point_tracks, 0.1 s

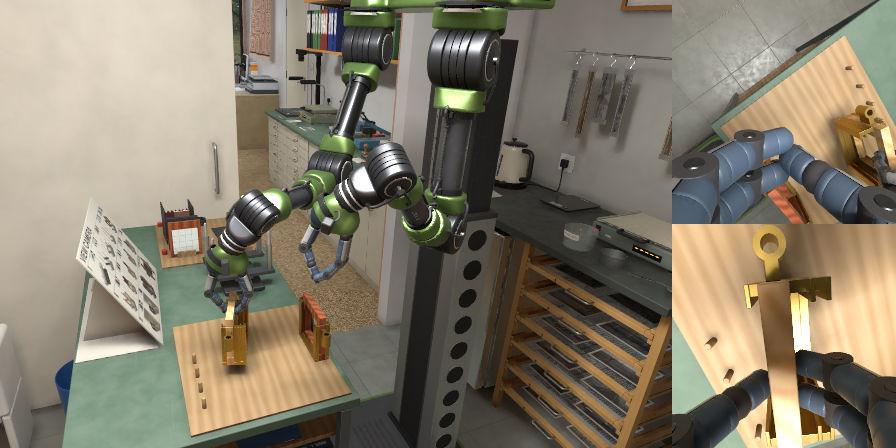R -236 185 1066, -1 92 38, 99 -4 11, 11, tips 0 -14 145, 12 13 147, -12 13 146. L -32 91 888, -28 92 27, -92 -33 20, 0, tips 0 6 145, 12 -3 146, -12 -3 146. Base. Camera 1605, 4 -93 -38
0: (226.1, 257.3, 1.020)
1: (223.4, 305.3, 1.065)
2: (237.2, 304.5, 1.068)
3: (0.000, -0.014, 0.145)
4: (0.012, 0.013, 0.147)
5: (-0.012, 0.013, 0.146)
10: (335.5, 212.3, 0.855)
11: (313.0, 269.7, 0.890)
12: (322.7, 273.4, 0.886)
13: (0.000, 0.006, 0.145)
14: (0.012, -0.003, 0.146)
15: (-0.012, -0.003, 0.146)
base: (0.000, 0.000, 0.000)

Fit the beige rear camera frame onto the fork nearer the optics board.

0: (228.1, 246.7, 1.023)
1: (228.1, 294.2, 1.071)
2: (236.4, 295.2, 1.067)
3: (0.000, -0.001, 0.139)
4: (0.012, 0.001, 0.142)
5: (-0.012, 0.002, 0.142)
10: (335.6, 212.2, 0.855)
11: (313.1, 269.6, 0.890)
12: (322.8, 273.4, 0.886)
13: (0.000, 0.004, 0.144)
14: (0.012, -0.002, 0.146)
15: (-0.012, -0.001, 0.146)
